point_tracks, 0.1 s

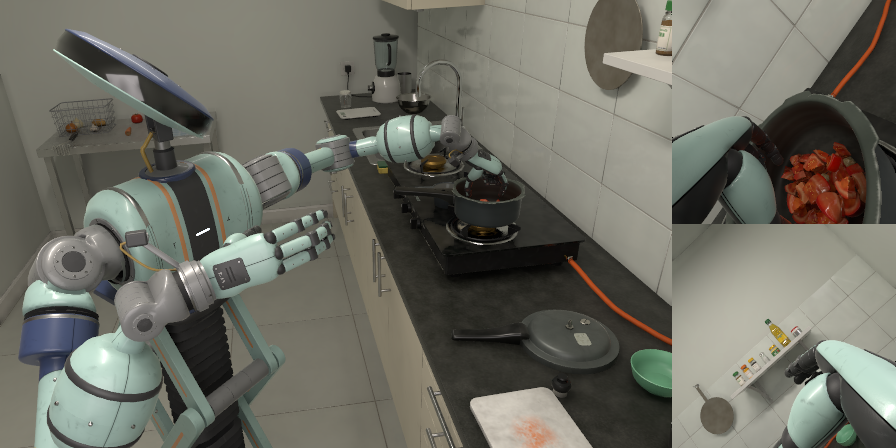R -69 3 768, 45 -38 81, 83 -14 -53, 96, tips 15 -12 123, 21 106 124, 4 106 125, -13 107 122. L 410 -86 1512, 8 73 67, -100 2 9, 48, tips 15 -4 124, 15 -89 124, 7 -44 74, -10 -40 66. Camera 815, -5 -89 -45
0: (234.2, 262.8, 0.671)
1: (254.4, 230.6, 0.799)
2: (319.9, 219.1, 0.737)
3: (0.015, -0.012, 0.123)
4: (0.021, 0.106, 0.124)
5: (0.004, 0.106, 0.125)
6: (-0.013, 0.107, 0.122)
10: (489.1, 156.1, 1.431)
11: (471.7, 192.0, 1.515)
12: (496.8, 191.4, 1.509)
13: (0.015, -0.004, 0.124)
14: (0.015, -0.089, 0.124)
15: (0.007, -0.044, 0.074)
16: (-0.010, -0.040, 0.066)

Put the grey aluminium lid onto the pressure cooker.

0: (234.0, 262.9, 0.671)
1: (254.3, 230.7, 0.798)
2: (319.7, 219.2, 0.736)
10: (491.7, 141.3, 1.407)
11: (475.1, 178.1, 1.494)
12: (500.6, 176.9, 1.486)
